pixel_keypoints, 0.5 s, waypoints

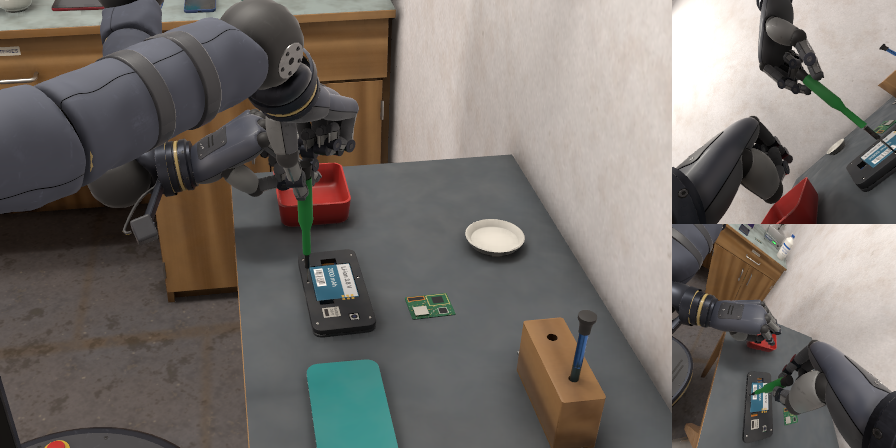R -32 -44 910, 6 83 56, 32 -55 78, 2, tips 15 35 124, 16 59 125, 6 45 63, -10 43 56, -22 42 50. L -31 -58 1036, 85 30 43, -50 68 53, 0, tips 21 -44 80, 18 -48 125, 6 -43 74, -10 -40 67, -22 -39 60. Base. Camera 1489, -1 -83 -56

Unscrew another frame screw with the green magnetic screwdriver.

R458284497470445503464433499t502518493i503481492m500500500r500499500l500500500 L382374500t500500499i500500500m500500500r500500500l500500500 B500500500
